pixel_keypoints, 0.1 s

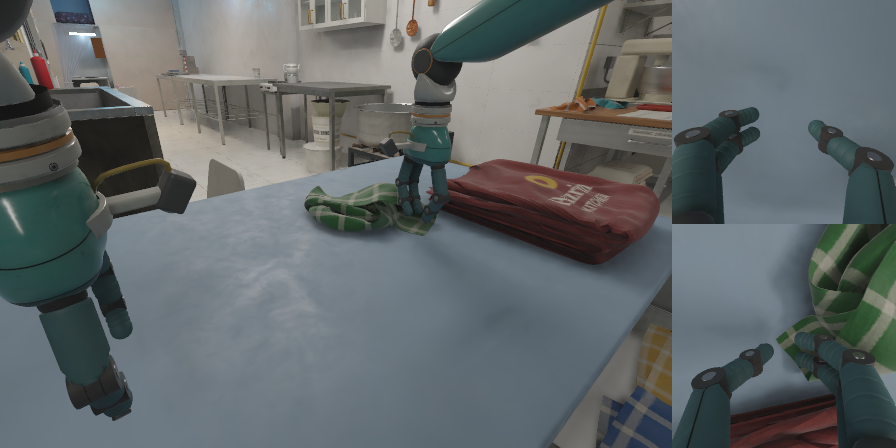R 148 -24 580, 1 90 43, -39 -39 83, 21, tips 0 -19 145, 12 19 146, -12 19 146. L -165 98 240, -4 85 52, 60 44 -67, 50, tips 0 34 145, 12 -33 146, -12 -33 147. Base. Head -37 26. Camera 1077, 0 -90 -43

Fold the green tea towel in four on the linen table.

R589387510589496506574481513t500498501i500502500m500501500 L201488500280754507267657494t500500500i500500500m500500500 B500500500
